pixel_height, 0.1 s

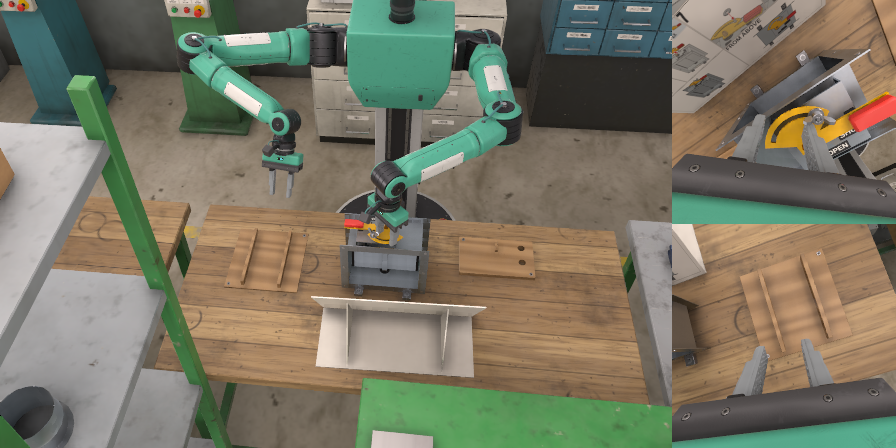R -214 1384 1370, -13 88 -46, -96 0 26, 40. L 86 1343 1157, -1 100 0, -61 0 79, 44. Base. Camera 1579, -3 75 67, 100 4 0

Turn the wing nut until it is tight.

R280191195 L382238235500500500499 B500500500
